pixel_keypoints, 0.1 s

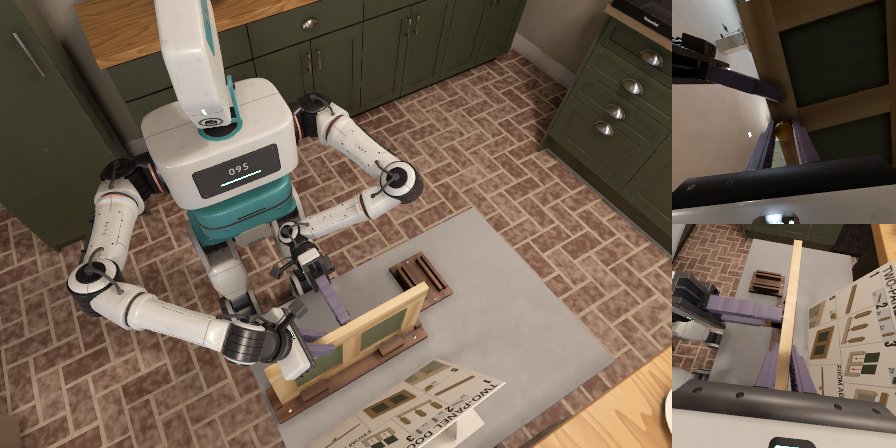R -23 257 926, 49 24 84, 49 72 -50, 19. L 19 213 954, 49 72 -50, 13 51 85, 30. Base. Camera 1171, -2 -56 -83

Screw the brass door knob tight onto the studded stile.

R456678501486672496491684506 L482579499510648505506635494 B500500500
